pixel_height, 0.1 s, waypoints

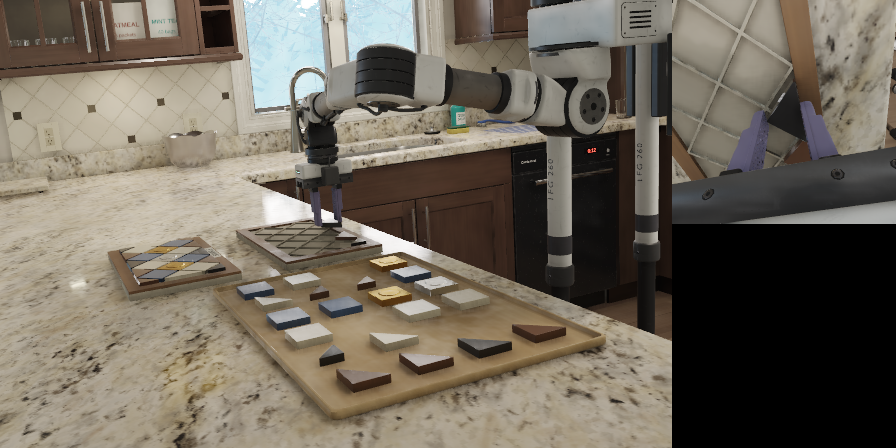R -43 302 1476, 0 100 0, 92 0 39, 34. Base. Camera 348, -2 21 98, 100 9 0

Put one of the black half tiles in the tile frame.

R327218044500501500495 B500500500
